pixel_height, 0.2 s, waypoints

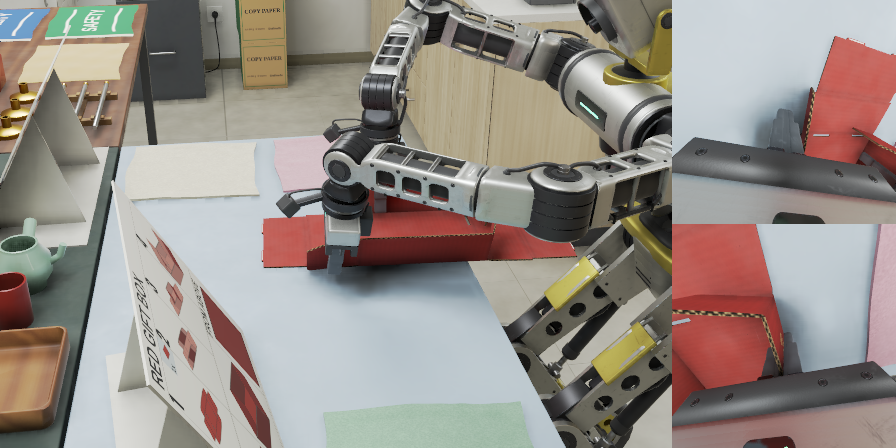R 75 721 1406, 1 100 -6, -8 6 100, 2. L -6 704 1168, -11 97 23, -3 -24 97, 0. Base. Camera 739, 0 48 88, 100 1 0

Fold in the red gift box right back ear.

R379207012500500500498 L328261036500500500501
